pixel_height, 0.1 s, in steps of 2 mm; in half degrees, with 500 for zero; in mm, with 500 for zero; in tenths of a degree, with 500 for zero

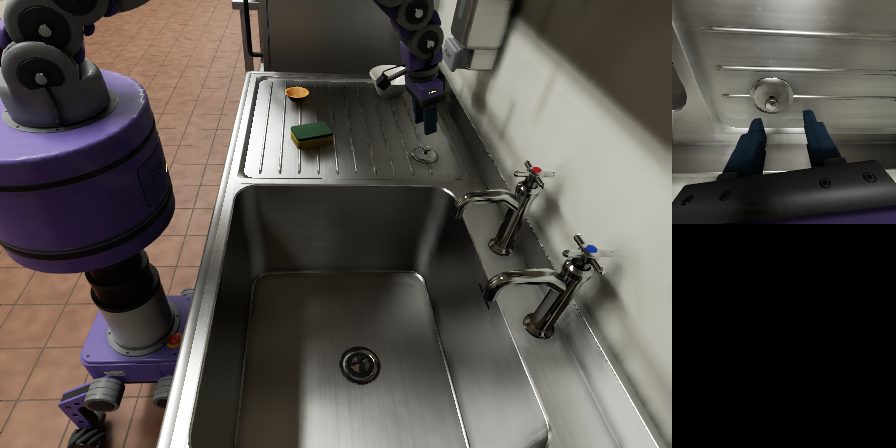R 241 492 892, 26 96 7, -28 0 96, 44. Base. Camera 1472, 4 68 73, 100 -5 0

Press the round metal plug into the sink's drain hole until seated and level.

R425126484500500498500 B500500500
